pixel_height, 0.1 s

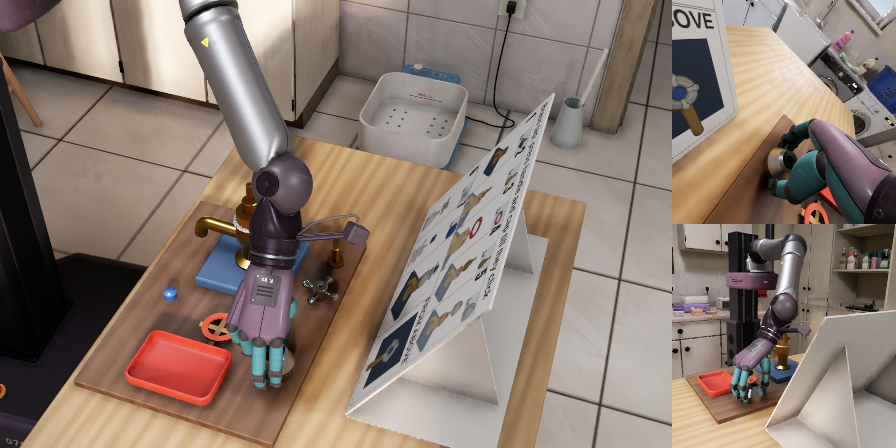R -60 917 725, 0 100 0, -19 0 -98, 43, tips 15 16 124, 24 74 125, 7 74 125, -10 42 56, -22 41 51. Camera 946, 1 68 73, 100 -2 0

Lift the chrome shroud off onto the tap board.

R274361029500500500502t500498500i500502500m500502500r500500500l500500500
